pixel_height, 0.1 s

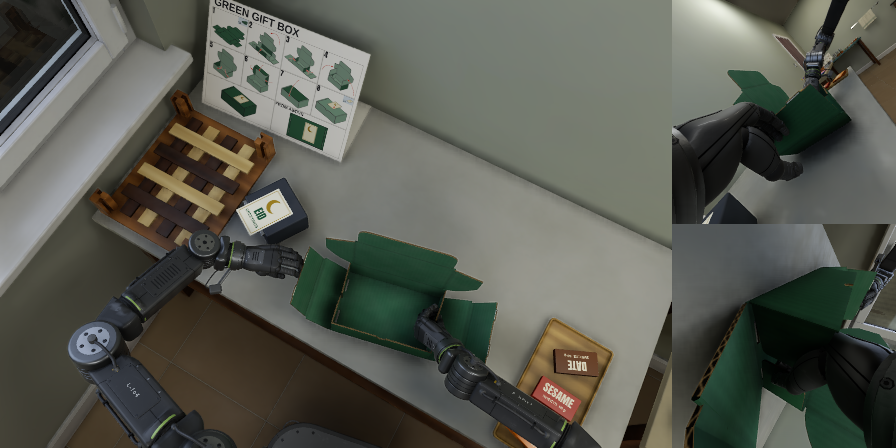R 225 1285 295, 34 59 73, -94 18 29, 0, tips 13 30 104, 18 42 106, 4 41 105, -10 37 102, -24 40 92. L -104 1240 383, 60 80 -6, -79 61 9, 41, tips 13 -13 104, 18 -66 105, 3 -66 105, -10 -67 102, -23 -68 92. Base. Camera 1316, 0 93 38, 100 0 0

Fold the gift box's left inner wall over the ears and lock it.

R433316030500500500501t505518493i498490496m499497498r500496498l500500500 L299274089499503492507t500504500i500496500m500496500r500497500l500497500 B500500500
